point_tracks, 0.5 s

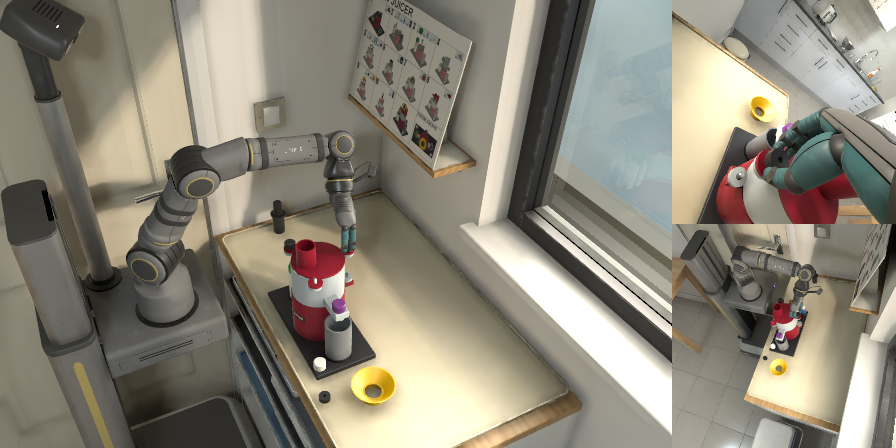R 26 42 1460, 1 77 63, 7 63 -77, 19, tips 12 24 104, 18 56 105, 3 56 105. Base. Camera 1177, 0 -78 -62
0: (346.8, 199.0, 1.384)
1: (345.8, 236.3, 1.475)
2: (347.4, 247.7, 1.445)
3: (0.012, 0.024, 0.104)
4: (0.018, 0.056, 0.105)
5: (0.003, 0.056, 0.105)
base: (0.000, 0.000, 0.000)

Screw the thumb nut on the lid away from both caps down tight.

0: (346.6, 198.3, 1.386)
1: (347.4, 238.4, 1.470)
2: (345.0, 245.1, 1.452)
3: (0.015, 0.036, 0.101)
4: (0.017, 0.046, 0.102)
5: (0.003, 0.051, 0.103)
